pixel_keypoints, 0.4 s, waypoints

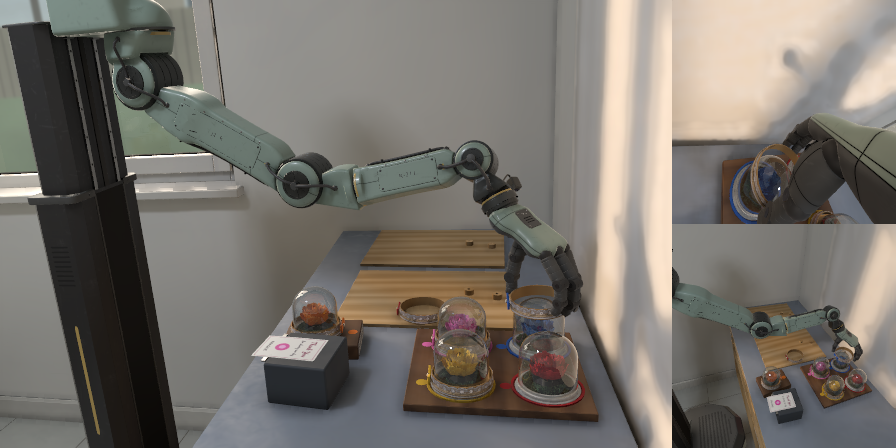R 362 125 1050, 8 96 27, 61 17 -78, 99, tips 20 -3 149, 27 115 150, 5 116 150, -16 111 145. Base. Camera 550, -8 -96 -27

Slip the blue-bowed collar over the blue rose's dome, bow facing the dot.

R702522508674605506730631511t500500500i500500500m500500500r500500500 B500500500
